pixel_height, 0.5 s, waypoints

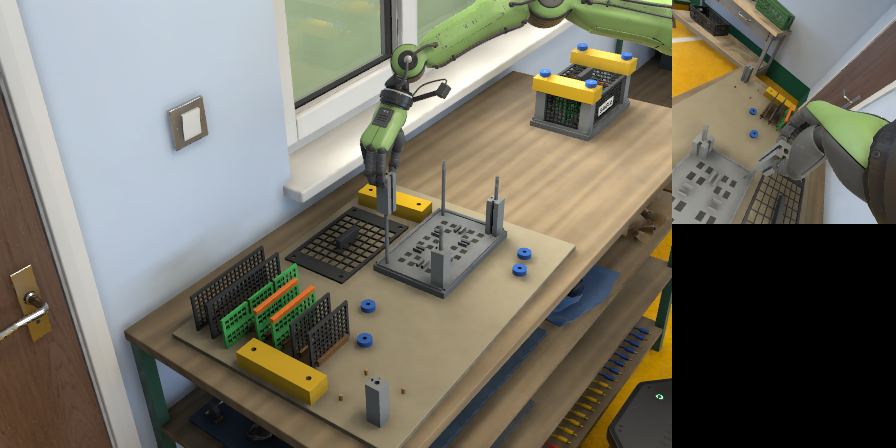R 53 800 1364, 0 100 1, -60 0 -80, 22, tips 14 28 124, 23 66 125, 7 65 125, -10 43 55. Base. Camera 1037, -3 55 83, 100 6 0

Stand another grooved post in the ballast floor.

R386208165500500500486t502519494i499489497m499491497r500500500 B500500500
